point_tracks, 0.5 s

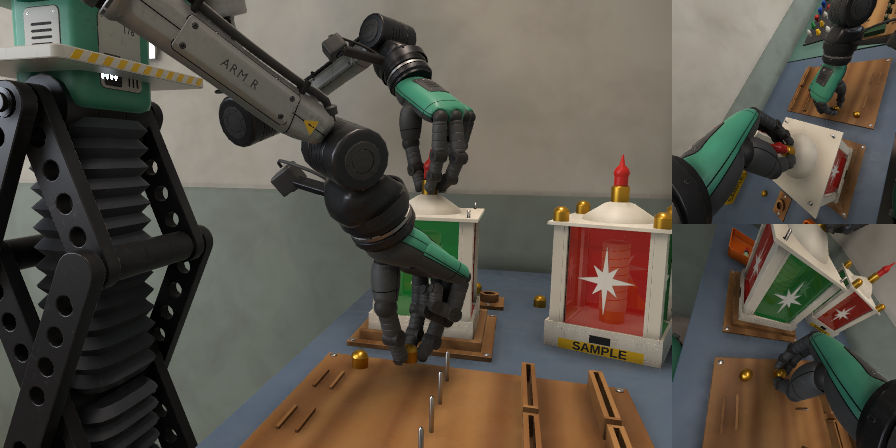R 73 124 544, 0 99 13, 75 -8 66, 8, tips 15 34 124, 23 58 125, 6 57 125, -10 43 55, -22 42 51. L 117 -54 677, 1 99 13, -54 -10 84, 13, tips 15 -31 125, 24 -58 126, 7 -60 125, -10 -43 56, -22 -42 51. Base. Camera 1028, 0 -99 -13
0: (410.5, 228.2, 0.528)
1: (398.3, 349.6, 0.534)
2: (417.0, 343.0, 0.553)
3: (0.015, 0.034, 0.124)
4: (0.023, 0.058, 0.125)
5: (0.006, 0.057, 0.125)
6: (-0.010, 0.043, 0.055)
7: (-0.022, 0.042, 0.051)
10: (429.7, 82.0, 0.662)
11: (419.8, 179.6, 0.691)
12: (437.9, 180.5, 0.663)
13: (0.015, -0.031, 0.125)
14: (0.024, -0.058, 0.126)
15: (0.007, -0.060, 0.125)
16: (-0.010, -0.043, 0.056)
17: (-0.022, -0.042, 0.051)
base: (0.000, 0.000, 0.000)

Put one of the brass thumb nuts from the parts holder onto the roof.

0: (398.7, 122.5, 0.504)
1: (386.7, 250.0, 0.515)
2: (404.0, 248.4, 0.524)
3: (0.017, 0.048, 0.119)
4: (0.022, 0.051, 0.123)
5: (0.006, 0.051, 0.122)
6: (-0.010, 0.044, 0.055)
7: (-0.021, 0.042, 0.051)
10: (429.6, 82.0, 0.662)
11: (415.6, 179.5, 0.698)
12: (442.3, 180.8, 0.657)
13: (0.015, -0.021, 0.125)
14: (0.024, -0.071, 0.126)
15: (0.006, -0.070, 0.125)
16: (-0.010, -0.042, 0.058)
17: (-0.021, -0.041, 0.051)
